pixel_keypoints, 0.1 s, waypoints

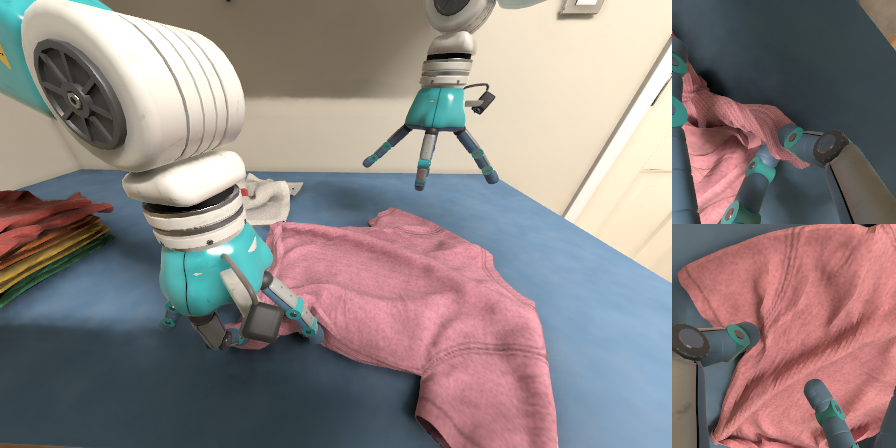R 143 -78 370, 0 85 53, -41 48 -78, 45, tips 0 -29 123, 96 0 108, 0 29 123, -96 0 109. L -98 112 236, 0 85 52, -7 52 -85, 0, tips 0 4 124, 77 0 122, 0 -9 127, -83 0 119. Base. Head 3 32. Camera 254, 0 -85 -53

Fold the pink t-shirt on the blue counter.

R601303505586420499582437510t500500500i499500500m500500500r500500500 L359521481393676485401649486t500472476i500500500m500543459r499500498 B499501487 E499500
